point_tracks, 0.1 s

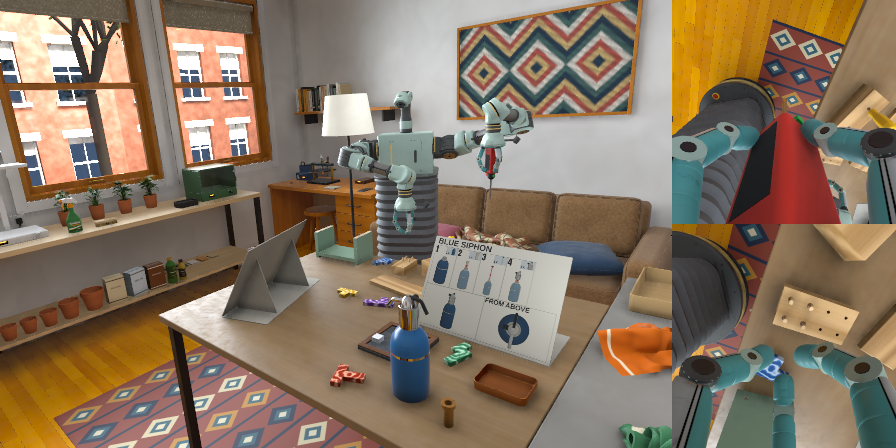R 305 27 1899, 7 96 26, -75 22 -62, 20, tips 0 -18 147, 16 9 147, -16 9 147. L 647 -228 1802, 7 96 26, 10 25 -96, 38, tips 0 24 144, 18 -21 144, -30 -3 144. Base. Camera 705, -7 -96 -26
0: (404.3, 202.2, 1.868)
1: (408.0, 228.1, 1.912)
2: (402.0, 230.2, 1.887)
3: (0.000, -0.018, 0.147)
4: (0.016, 0.009, 0.147)
5: (-0.016, 0.009, 0.147)
10: (492.1, 138.4, 1.771)
11: (494.7, 168.8, 1.774)
12: (488.4, 167.0, 1.830)
13: (0.000, 0.024, 0.144)
14: (0.018, -0.021, 0.144)
15: (-0.030, -0.003, 0.144)
base: (0.000, 0.000, 0.000)

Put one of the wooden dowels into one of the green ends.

0: (404.8, 213.1, 1.882)
1: (408.5, 238.5, 1.926)
2: (402.4, 240.8, 1.900)
4: (0.017, 0.009, 0.147)
10: (492.1, 138.2, 1.770)
11: (493.9, 168.3, 1.781)
12: (489.2, 167.0, 1.822)
13: (0.000, -0.013, 0.119)
14: (-0.023, 0.009, 0.104)
15: (0.021, 0.014, 0.104)
